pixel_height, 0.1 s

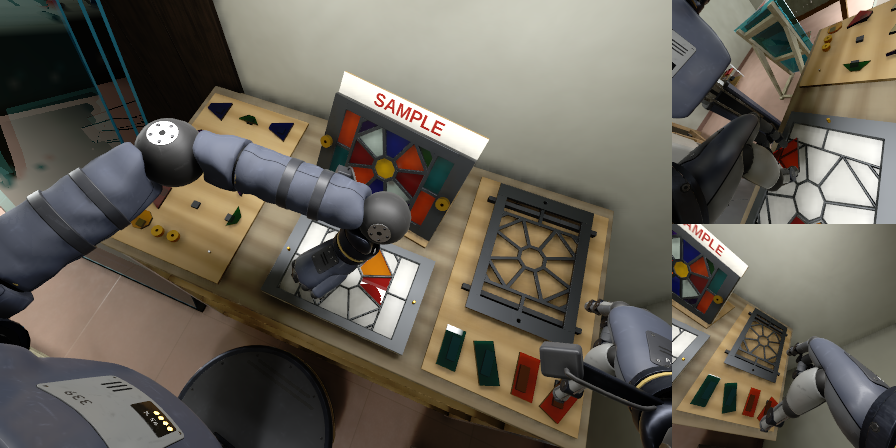R 278 459 47, 0 100 0, 54 0 84, 72, tips 15 -12 123, 15 106 124, 6 44 74, -10 40 66, -21 39 60. L -50 643 193, -1 100 2, 92 0 39, 20, tips 15 -22 125, 15 -70 126, 7 -45 63, -10 -43 56, -22 -42 51. Base. Camera 708, -2 91 42, 100 3 0

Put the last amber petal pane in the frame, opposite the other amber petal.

R578346249500500500499t500500500i500500500m500500500r500500500l500500500 L320279050500505500485t501486497i502514496m500501501r500500500l500500500 B500500500
